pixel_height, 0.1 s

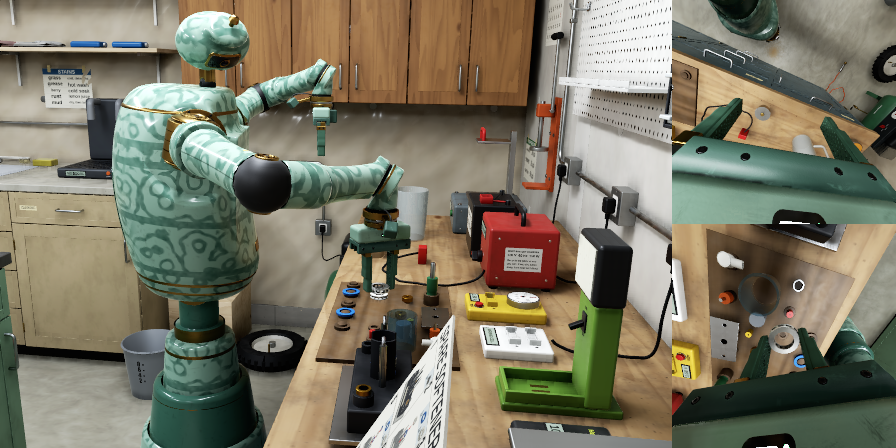R 91 416 1181, 1 100 0, -93 1 -37, 39. L -41 232 1830, 0 100 0, -4 0 100, 110. Base. Camera 542, 0 24 97, 100 -1 0

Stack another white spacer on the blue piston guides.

R379285140500511500494 L320148310500500500500 B500500500
